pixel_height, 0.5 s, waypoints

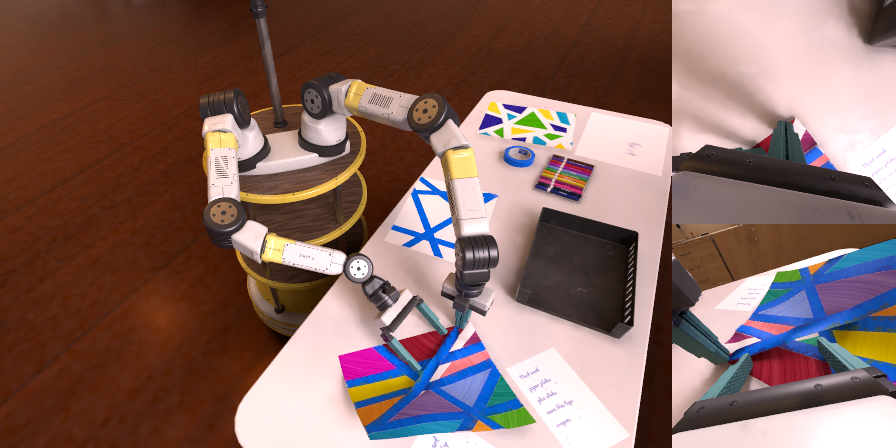R 163 911 473, 63 56 -54, -66 0 -76, 110. L 258 911 540, 3 100 -3, 80 -4 -60, 1. Camera 929, -5 70 71, 100 7 0

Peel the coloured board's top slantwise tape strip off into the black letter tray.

R420337011502526502500 L460319018500501501499
